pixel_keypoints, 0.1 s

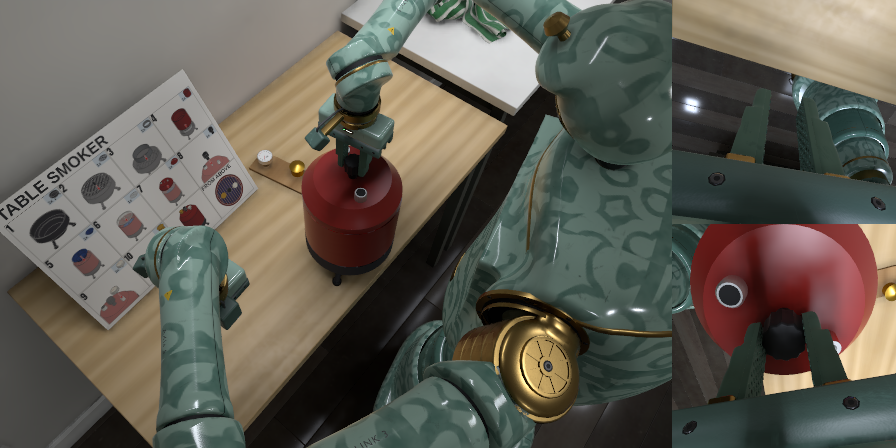R 29 -104 880, -1 51 86, -85 -45 26, 30. L -172 151 769, 0 53 85, 58 -69 43, 22. Base. Camera 1812, 1 -51 -86

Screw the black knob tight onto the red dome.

R519340506521415509512406502 L368599500
